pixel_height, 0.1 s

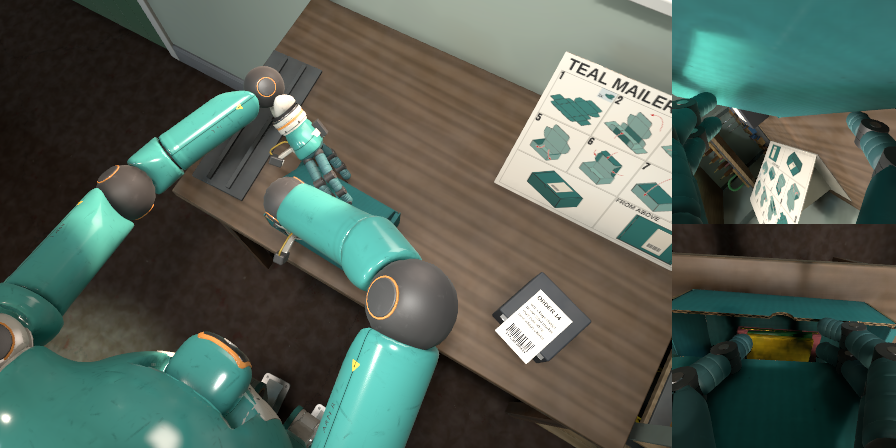R -124 945 286, 2 100 8, -90 -1 43, 54, tips 0 -36 145, 12 36 147, -12 36 146. L -64 933 379, 55 60 -58, 1 69 72, 110, tips 0 64 146, 12 -64 146, -12 -63 147. Base. Camera 1042, -8 95 31, 100 8 0

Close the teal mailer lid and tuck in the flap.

R311234097500499500501t500500500i500500500m500500500 L338188103509506495499t500499500i500502500m500500500 B500500500
